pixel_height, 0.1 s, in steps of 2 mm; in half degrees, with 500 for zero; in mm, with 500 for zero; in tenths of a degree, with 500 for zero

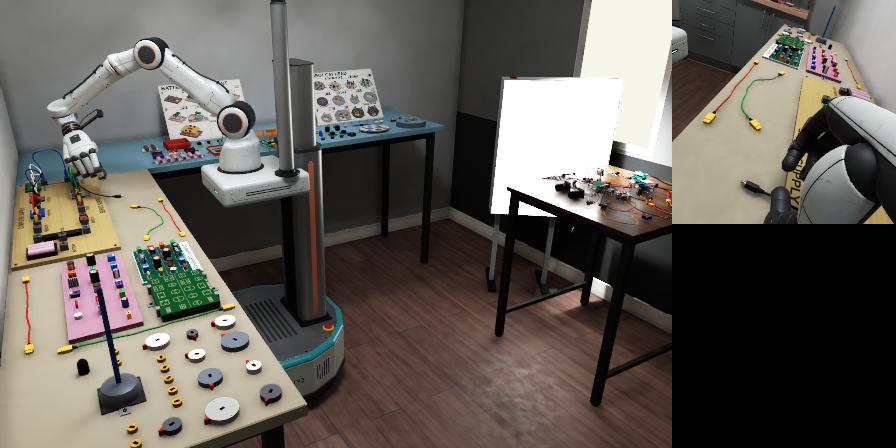R -840 596 1857, 33 94 3, 36 -10 -93, 10, tips 24 44 155, 25 89 157, 9 62 105, -14 57 94, -31 56 84. Base. Camera 1516, -1 39 92, 100 2 0

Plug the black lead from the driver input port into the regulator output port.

R106185449502501494501t500500500i500500500m500500500r500501499l501500499 B500500500
